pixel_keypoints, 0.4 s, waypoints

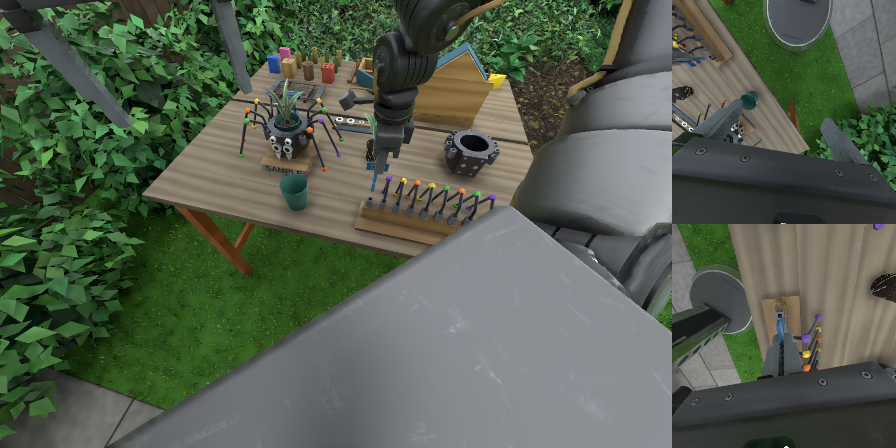R 99 -130 510, -1 55 84, 14 -83 55, 3. L -153 -130 224, 0 54 84, -86 43 -28, 110. Base. Camera 553, 0 -54 -84

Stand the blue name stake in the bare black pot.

R562318509549400510547393502 L223076503 B500500500
